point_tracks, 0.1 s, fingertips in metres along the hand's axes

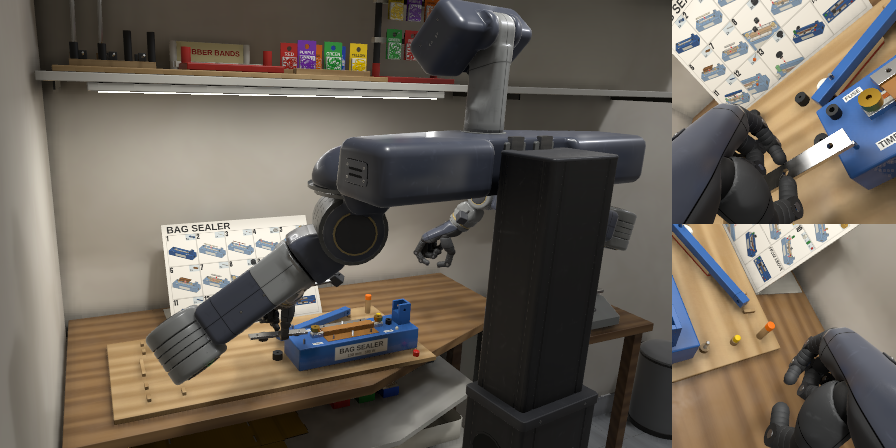R 263 117 1503, -4 97 25, -88 -15 44, 10, tips 17 30 107, 18 65 108, 7 44 74, -10 40 66, -22 39 60. L -131 248 1240, -11 94 31, 44 33 -83, 6, tips 18 -31 107, 18 -60 109, 6 -45 63, -10 -43 56, -22 -42 51. Base. Camera 657, 3 -97 -25
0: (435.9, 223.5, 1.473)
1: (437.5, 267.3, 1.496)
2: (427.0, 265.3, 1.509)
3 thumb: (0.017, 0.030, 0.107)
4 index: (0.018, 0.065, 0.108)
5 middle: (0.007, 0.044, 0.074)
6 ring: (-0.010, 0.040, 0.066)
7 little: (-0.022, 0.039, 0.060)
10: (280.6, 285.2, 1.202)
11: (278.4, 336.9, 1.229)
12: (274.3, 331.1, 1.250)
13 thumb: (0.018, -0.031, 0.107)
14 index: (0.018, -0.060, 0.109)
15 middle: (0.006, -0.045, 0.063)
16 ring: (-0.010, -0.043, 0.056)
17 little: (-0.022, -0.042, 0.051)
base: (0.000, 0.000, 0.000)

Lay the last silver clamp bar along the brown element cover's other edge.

0: (436.0, 223.6, 1.473)
1: (437.7, 267.5, 1.496)
2: (427.0, 265.5, 1.510)
3 thumb: (0.017, 0.029, 0.107)
4 index: (0.017, 0.064, 0.108)
5 middle: (0.006, 0.044, 0.074)
6 ring: (-0.010, 0.040, 0.065)
7 little: (-0.021, 0.039, 0.060)
10: (301.4, 280.8, 1.222)
11: (299.0, 331.2, 1.251)
12: (295.6, 326.9, 1.268)
13 thumb: (0.018, -0.039, 0.103)
14 index: (0.019, -0.051, 0.104)
15 middle: (0.007, -0.045, 0.063)
